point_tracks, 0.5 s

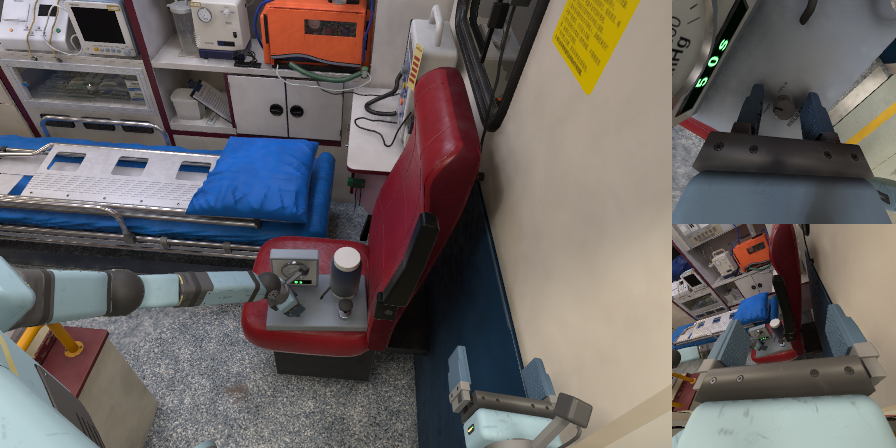R 212 190 553, 8 -68 73, 98 17 5, 94. L -130 251 1311, 36 45 81, 49 65 -58, 47. Camera 1205, 3 -68 -73
0: (516.5, 465.8, 0.465)
1: (453.3, 359.3, 0.550)
2: (536.0, 372.4, 0.556)
10: (275.6, 290.6, 1.213)
11: (298.5, 311.0, 1.292)
12: (289.4, 294.7, 1.331)

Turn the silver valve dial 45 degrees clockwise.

0: (516.5, 465.8, 0.465)
1: (453.4, 359.3, 0.550)
2: (536.0, 372.4, 0.556)
10: (276.4, 291.2, 1.214)
11: (296.0, 305.9, 1.305)
12: (293.3, 301.0, 1.317)
